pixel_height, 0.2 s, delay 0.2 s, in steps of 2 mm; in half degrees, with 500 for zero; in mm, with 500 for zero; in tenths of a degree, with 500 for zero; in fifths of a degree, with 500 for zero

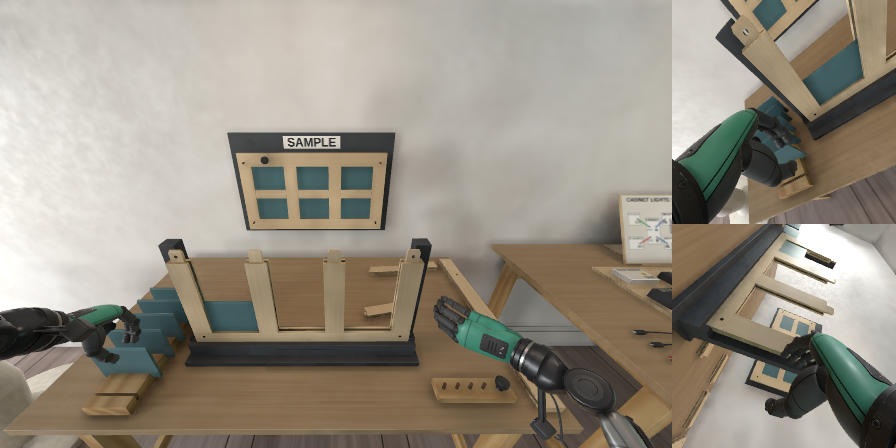R 288 432 379, 12 31 94, -99 -8 15, 67, tips 15 6 124, 21 88 126, 4 87 126, -13 88 122, -28 90 109. L -448 438 305, 0 100 4, 3 4 -100, 26, tips 15 -26 124, 23 -67 125, 6 -68 125, -10 -40 66, -22 -40 59. Base. Head 0 24. Camera 1423, 0 44 90, 100 0 0

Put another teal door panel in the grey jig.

R456315495500500500501i500501500m500501500r500501500l500500500 L110338474497504501501t500500500i500500500m500500500r500500500l500500499 B500500500
